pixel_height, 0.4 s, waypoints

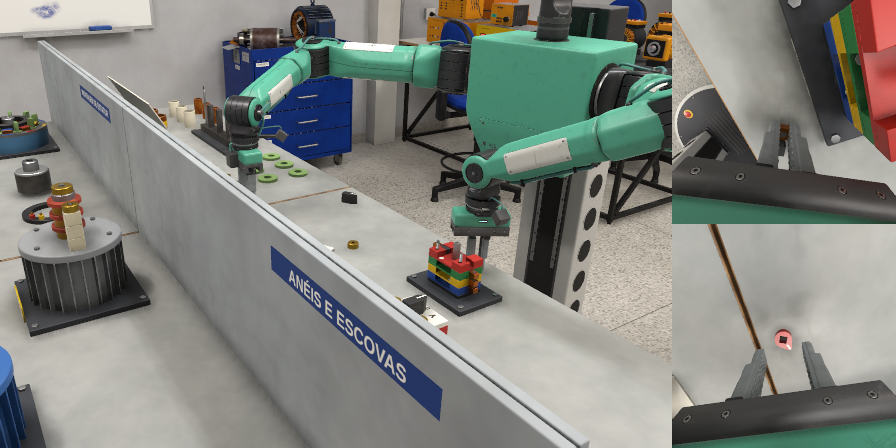R -216 564 1460, 0 100 -1, 46 -1 -89, 43. L 296 604 1167, 0 100 -1, -100 0 0, 11. Base. Camera 622, 0 40 91, 100 -1 0

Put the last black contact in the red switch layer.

R247193058 L479230121500474500489 B500500500
